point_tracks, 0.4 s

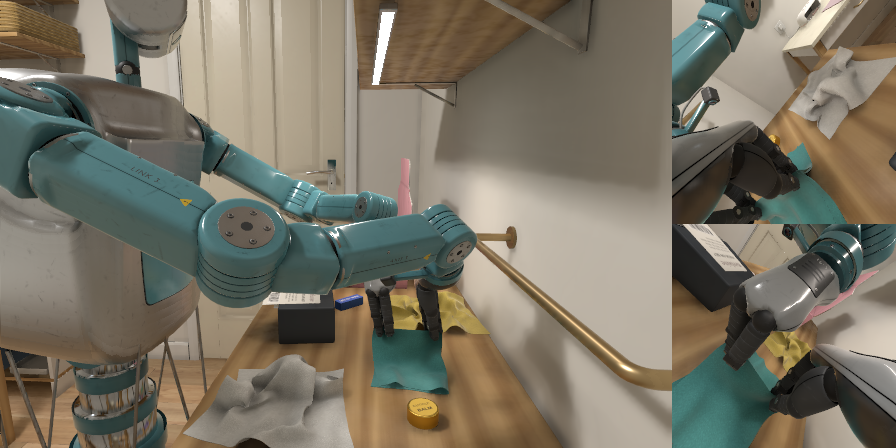R 169 183 702, 15 97 21, 6 -22 97, 0, tips 15 38 126, 22 50 126, 4 50 126. L 82 184 708, 14 98 15, 6 -16 99, 0, tips 14 -34 125, 21 -48 125, 4 -50 126. Base. Camera 378, 0 -98 -19
0: (424.9, 263.0, 0.677)
1: (432.6, 330.7, 0.692)
2: (430.6, 325.2, 0.712)
3: (0.015, 0.038, 0.126)
4: (0.022, 0.050, 0.126)
5: (0.004, 0.050, 0.126)
10: (372.9, 261.6, 0.690)
11: (381.4, 325.0, 0.717)
12: (382.0, 329.7, 0.698)
13: (0.014, -0.034, 0.125)
14: (0.021, -0.048, 0.125)
15: (0.004, -0.050, 0.126)
base: (0.000, 0.000, 0.000)

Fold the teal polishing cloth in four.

0: (426.1, 244.4, 0.675)
1: (433.8, 312.8, 0.690)
2: (431.8, 307.8, 0.710)
3: (0.016, 0.053, 0.121)
4: (0.021, 0.043, 0.123)
5: (0.005, 0.047, 0.124)
10: (373.2, 243.1, 0.689)
11: (381.6, 307.3, 0.717)
12: (382.3, 311.5, 0.697)
13: (0.016, -0.050, 0.121)
14: (0.020, -0.042, 0.122)
15: (0.004, -0.045, 0.124)
